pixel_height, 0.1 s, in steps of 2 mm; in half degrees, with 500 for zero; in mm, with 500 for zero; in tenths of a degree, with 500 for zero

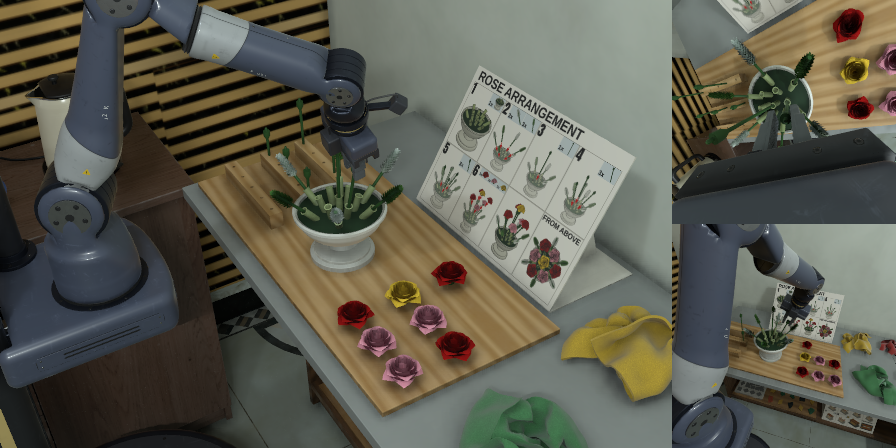R -17 780 1249, 5 93 36, 46 30 -83, 20. Base. Camera 1841, -4 58 81, 100 6 0

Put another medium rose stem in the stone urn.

R356155543500500500509 B500500500
